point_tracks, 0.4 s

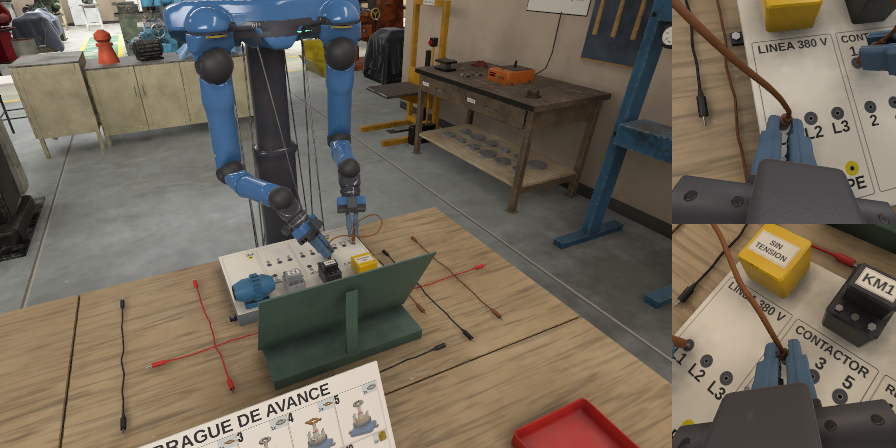R -26 89 1348, 65 75 15, -37 48 -79, 11. L 57 31 1444, 6 99 -13, -100 5 -3, 11. Base. Camera 846, -2 -86 -51
0: (301.7, 222.6, 1.330)
1: (328.7, 248.7, 1.360)
2: (324.9, 253.8, 1.336)
10: (349.8, 197.1, 1.459)
11: (347.5, 232.4, 1.443)
12: (356.5, 231.9, 1.444)
base: (0.000, 0.000, 0.000)

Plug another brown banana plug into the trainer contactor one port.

0: (302.1, 226.4, 1.337)
1: (328.2, 253.1, 1.364)
2: (325.8, 256.6, 1.348)
10: (349.9, 200.8, 1.466)
11: (349.0, 235.9, 1.451)
12: (354.9, 235.6, 1.451)
